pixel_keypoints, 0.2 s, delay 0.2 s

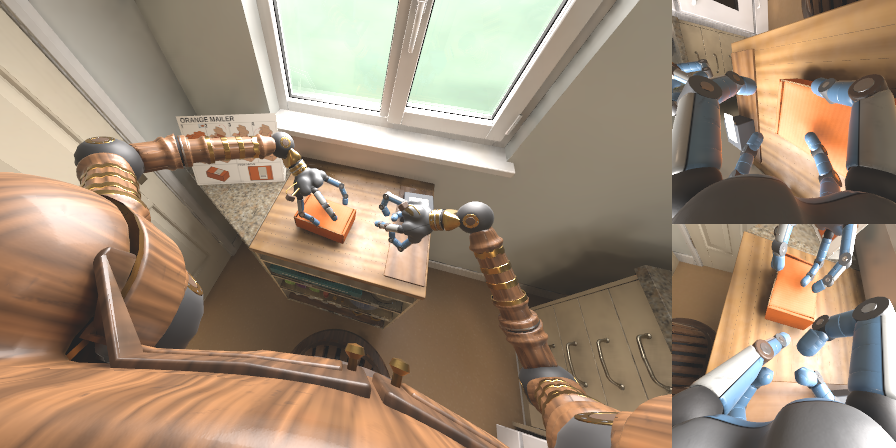R 148 -2 763, -71 5 70, 62 -41 66, 15, tips 0 0 179, 34 0 132, 0 35 132, -35 0 132. L -22 -47 840, 55 74 39, -81 59 2, 108, tips 0 64 179, 64 0 179, 0 -64 179, -65 0 179. Base. Camera 817, 0 -54 -84

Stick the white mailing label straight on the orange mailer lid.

R576495500531512450552486546t500417509i551500546m500551546r449500546 L474441500t500501500i499500500m500501500r500500500 B500500500
